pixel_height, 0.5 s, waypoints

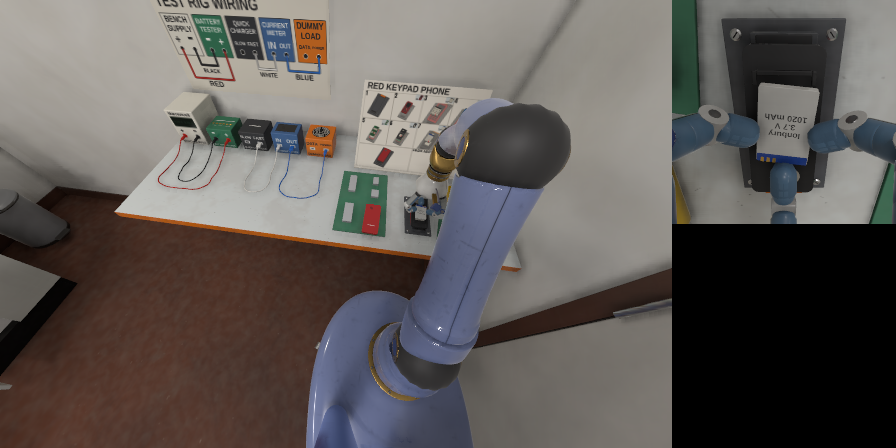R 277 576 458, 0 100 -1, -77 1 63, 30, tips 0 -26 133, 20 14 132, -16 9 129. Base. Camera 618, 0 82 57, 100 0 0

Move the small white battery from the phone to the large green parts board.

R420207049500500500485t500508496i497491498m500500500
